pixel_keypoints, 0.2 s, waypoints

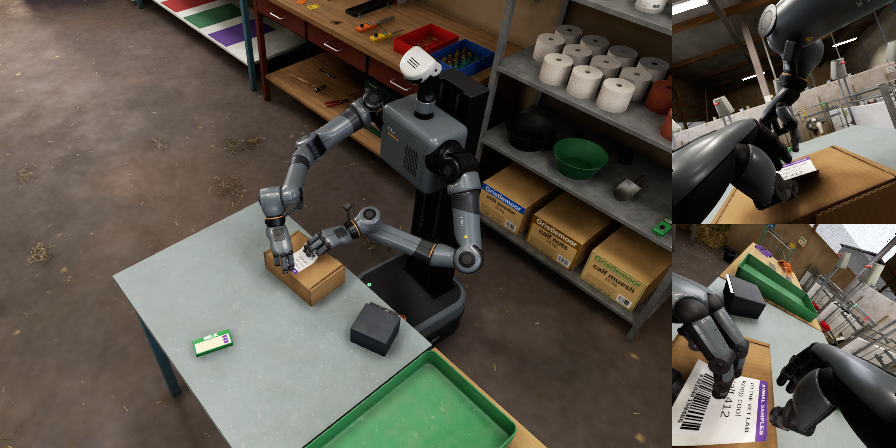R -161 127 1781, 1 72 69, 23 67 -70, 29, tips 15 24 124, 26 69 124, 6 69 125, -13 41 66. L -81 88 1830, -67 60 43, 54 0 84, 23, tips 17 -27 124, 25 -67 125, 6 -67 125, -13 -40 66. Base. Camera 1450, 0 -72 -70

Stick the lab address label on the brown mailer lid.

R453514505455545503457559507t502500500i500499500m500500500r500500500 L499506500480537502470538498t500500499i500501500m500500500r500500500 B500500500
